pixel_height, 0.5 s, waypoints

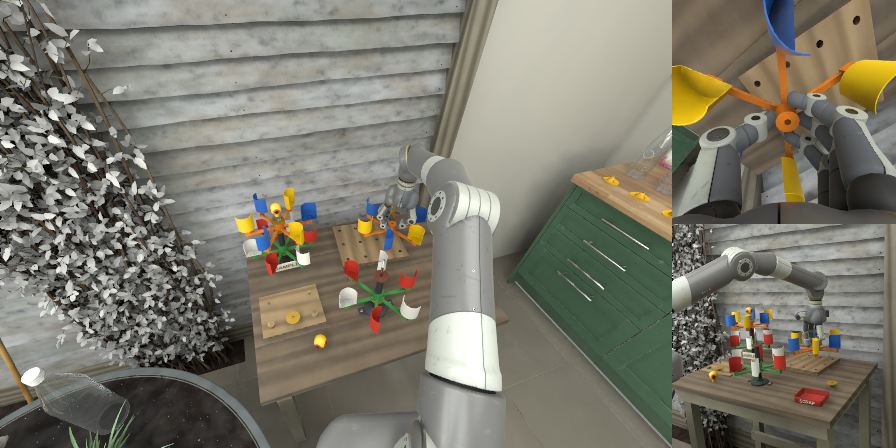R 217 712 776, -8 100 2, -92 -8 37, 25, tips 0 -21 175, 30 12 175, 0 27 179, -30 12 175. Base. Camera 841, 0 68 74, 100 0 0

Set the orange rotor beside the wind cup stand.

R391231085501500500485t500512495i500500500m500480493r500500500
